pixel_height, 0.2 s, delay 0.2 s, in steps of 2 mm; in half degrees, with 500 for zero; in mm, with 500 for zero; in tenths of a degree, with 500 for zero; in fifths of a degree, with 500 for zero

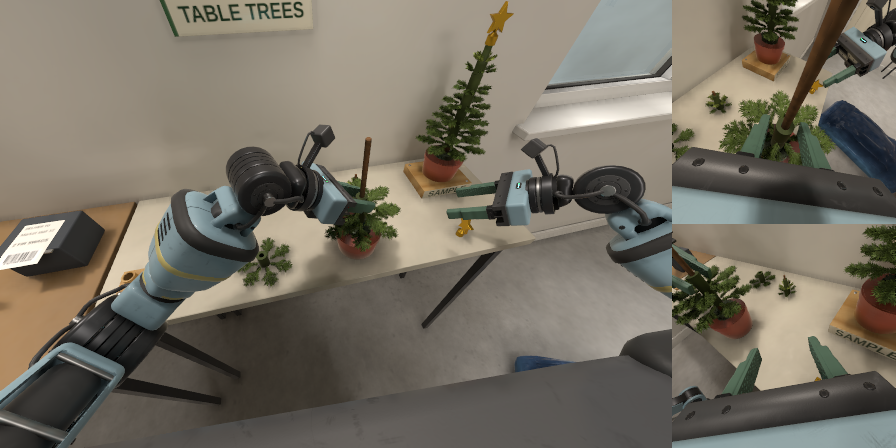R 263 359 362, -69 57 44, 53 0 85, 66. L 48 319 331, 72 55 41, 50 -1 -87, 40. Base. Head -8 50. Camera 1272, 0 77 64, 100 0 0

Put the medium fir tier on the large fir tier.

R458201457 L352197482500499500504 B500500500
